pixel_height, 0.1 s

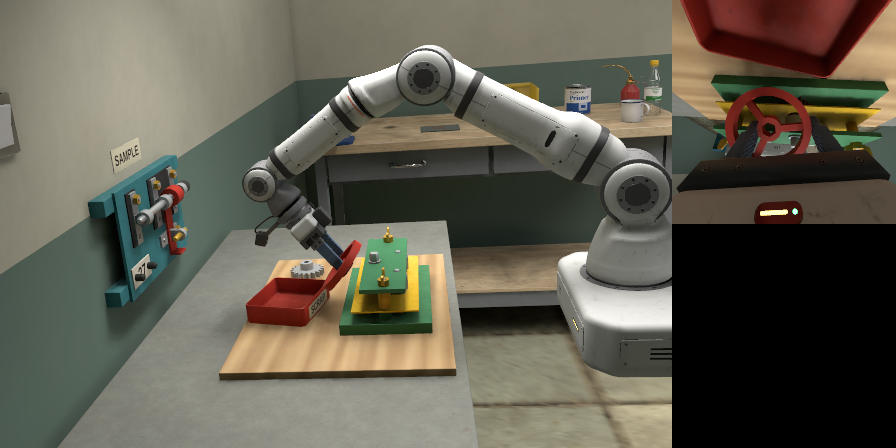R -25 478 1322, 63 77 -10, 3 10 99, 71. Base. Camera 589, -2 29 96, 100 8 0

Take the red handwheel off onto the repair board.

R337264117502503517490 B500500500
